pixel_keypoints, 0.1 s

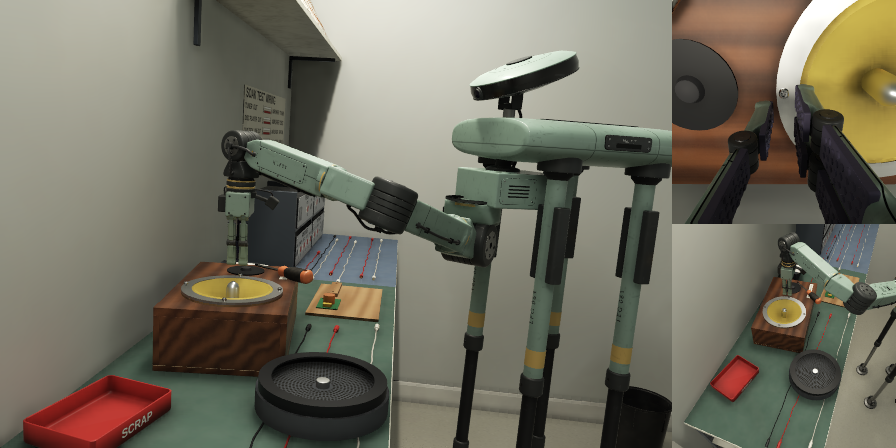R -220 72 1279, -6 99 16, 0 16 -99, 16. Base. Camera 462, 7 -99 -15

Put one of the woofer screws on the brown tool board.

R404477503404552502401558503 B500500500
